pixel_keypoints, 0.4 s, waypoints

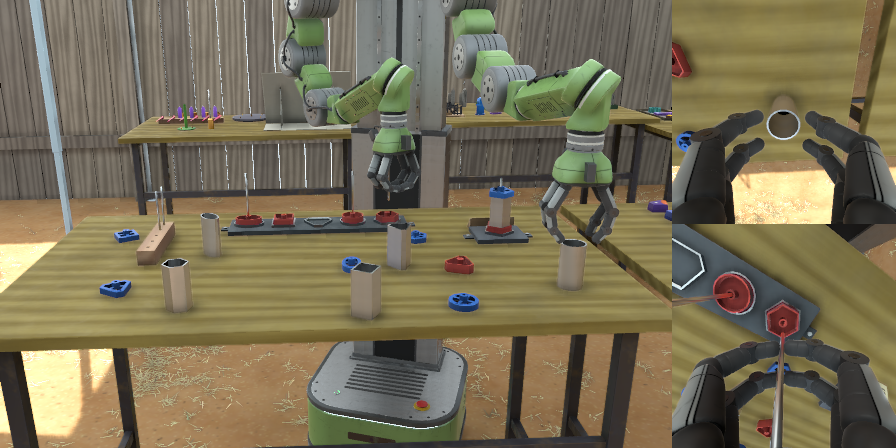R 134 -74 1483, 3 96 28, 84 -18 51, 1, tips 18 -10 130, 18 7 131, -18 7 130, -18 -7 130. L 426 15 1146, 1 95 31, 100 0 -6, 46, tips 19 31 147, 18 -31 147, -18 -31 147, -18 31 147. Base. Camera 478, -2 -95 -31

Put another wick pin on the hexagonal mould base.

R556373500553451501559450499t500502499i500497498m500499499r500501499 L743412501753510501719510500t500501500i500499500m500501500r500500500
